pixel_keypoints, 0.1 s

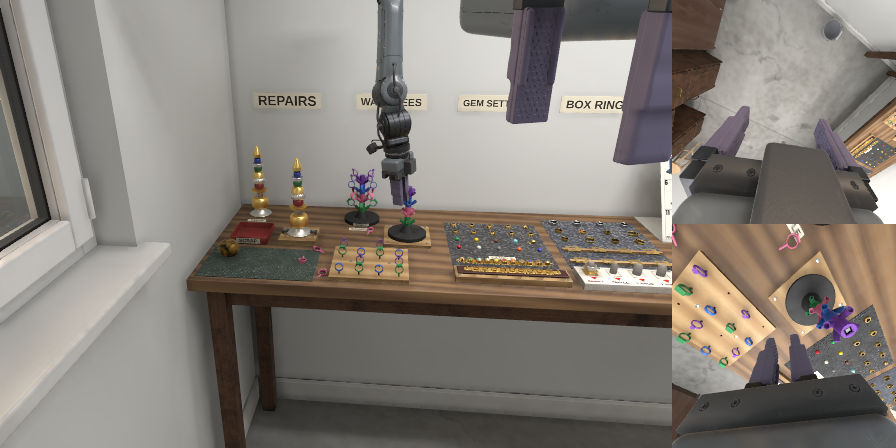R 176 -69 1400, 12 90 42, 56 -41 72, 20. L 148 -64 315, 1 92 39, -25 -38 89, 94. Base. Camera 628, -1 -92 -39

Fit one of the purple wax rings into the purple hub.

R540419499548485495552476497 B500500500
